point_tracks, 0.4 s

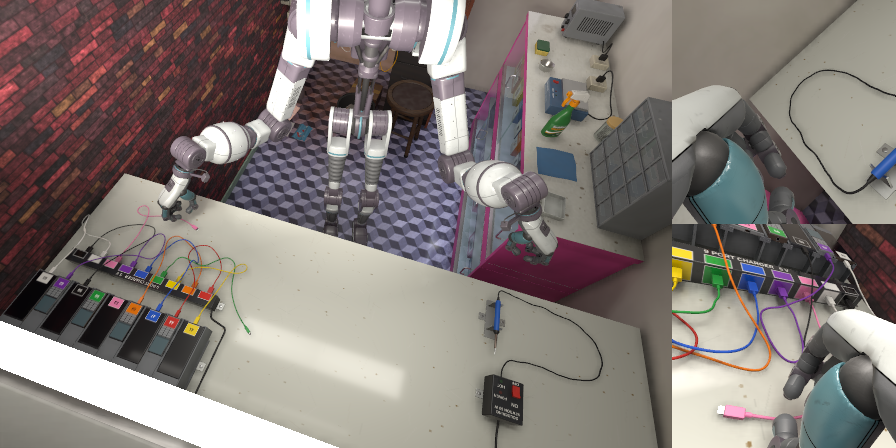R -555 -33 1217, 2 57 82, -78 52 -35, 7, tips 24 39 133, 26 78 135, 9 54 93. L 566 98 1018, -4 50 86, -84 -48 24, 3, tips 24 -41 133, 27 -75 135, 9 -55 93. Base. Camera 1102, 5 -50 -86
0: (169.7, 192.7, 1.118)
1: (187.1, 212.1, 1.221)
2: (180.1, 215.8, 1.212)
3: (0.024, 0.039, 0.133)
4: (0.026, 0.078, 0.135)
5: (0.009, 0.054, 0.093)
10: (542.2, 236.6, 0.914)
11: (516.0, 252.9, 1.021)
12: (523.2, 256.6, 1.015)
13: (0.024, -0.041, 0.133)
14: (0.027, -0.075, 0.135)
15: (0.009, -0.055, 0.093)
base: (0.000, 0.000, 0.000)

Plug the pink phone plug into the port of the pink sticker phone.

0: (171.6, 194.7, 1.121)
1: (188.4, 213.9, 1.224)
2: (181.5, 217.8, 1.214)
3: (0.024, 0.039, 0.134)
4: (0.026, 0.079, 0.136)
5: (0.009, 0.054, 0.092)
10: (542.3, 236.7, 0.914)
11: (516.1, 253.0, 1.021)
12: (523.3, 256.7, 1.015)
13: (0.024, -0.042, 0.134)
14: (0.027, -0.075, 0.136)
15: (0.009, -0.055, 0.094)
